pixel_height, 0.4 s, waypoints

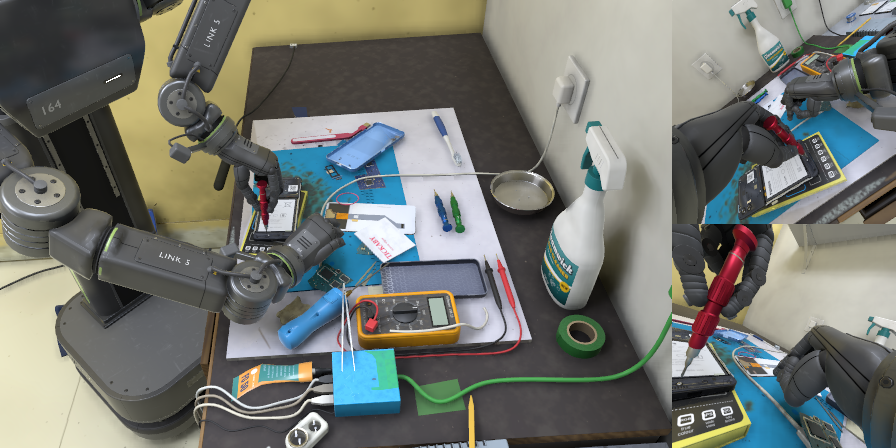R -51 669 674, 26 69 67, 64 -65 42, 0, tips 18 36 68, 15 37 103, 5 36 63, -8 34 55, -18 32 50. L -148 617 694, 3 99 -17, -100 3 2, 1, tips 16 -32 104, 20 -52 106, 5 -41 101, -9 -36 47, -19 -35 43. Camera 707, -3 69 72, 100 5 0

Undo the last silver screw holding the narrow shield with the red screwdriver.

R324232038t500501500i499502501m500500500r500500500 L264201093500606501499t503483493i497518493m500500500r500500500l500500500
